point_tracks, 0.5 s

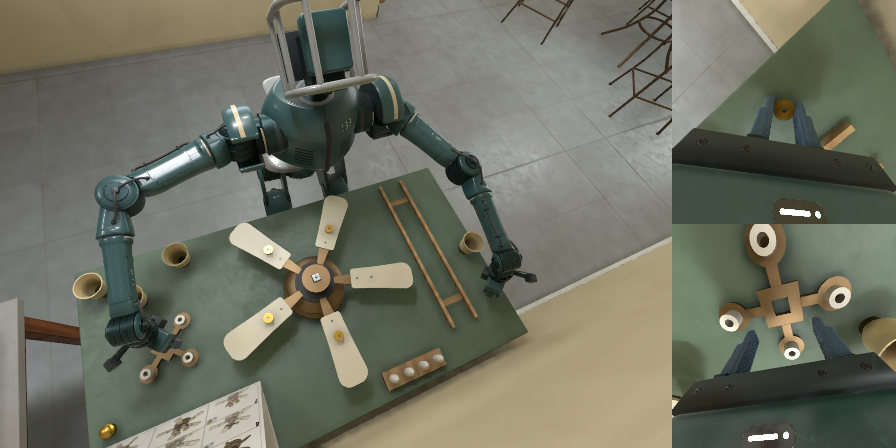R -476 316 864, -11 42 90, -92 -39 7, 74. L 528 223 1062, 19 57 80, -52 75 -41, 27. Base. Camera 1024, 11 -42 -90
0: (143.8, 332.5, 0.756)
1: (178.0, 344.2, 0.861)
2: (148.2, 330.0, 0.868)
10: (498.2, 272.9, 0.967)
11: (487.9, 294.4, 1.053)
12: (492.2, 282.9, 1.072)
base: (0.000, 0.000, 0.000)

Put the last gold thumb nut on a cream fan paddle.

10: (471.7, 266.9, 0.923)
11: (464.9, 286.3, 1.014)
12: (466.9, 281.0, 1.023)
